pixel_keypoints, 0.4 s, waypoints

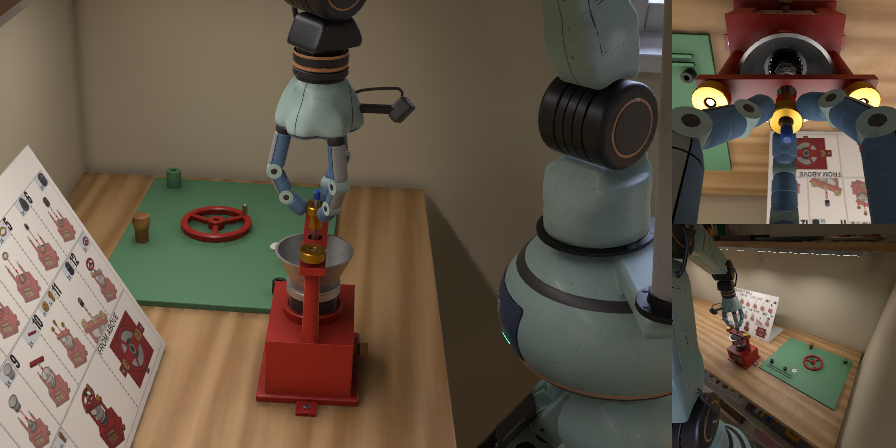R -21 -24 1117, -3 90 43, -52 36 -78, 19, tips 0 -16 146, 16 9 146, -15 9 146. Base. Camera 692, 4 -90 -44

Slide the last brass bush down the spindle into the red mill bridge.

R484339506485482501474493511t500511495i486492493m513491493
